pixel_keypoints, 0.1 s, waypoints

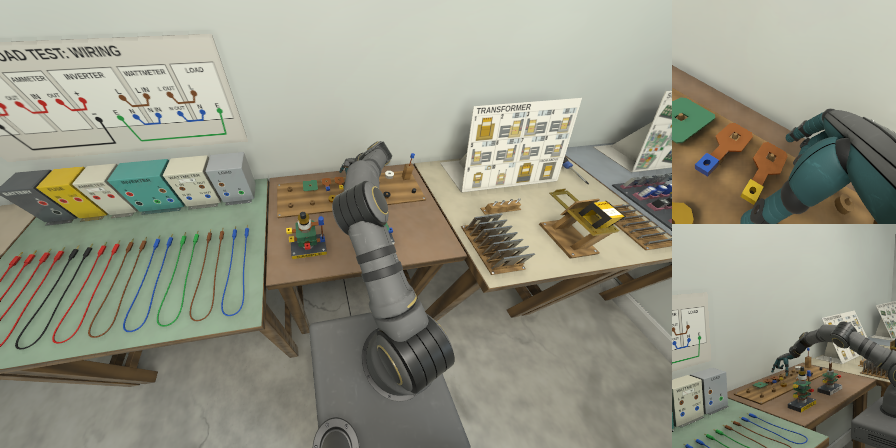R 28 -175 860, -39 62 69, -15 -78 61, 57, tips 13 -8 104, 13 87 104, 5 37 62. Base. Head -10 52. Camera 613, 0 -61 -79

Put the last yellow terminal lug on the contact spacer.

R518393509506440513504423505t500500500i500500500m500500500 B500500500
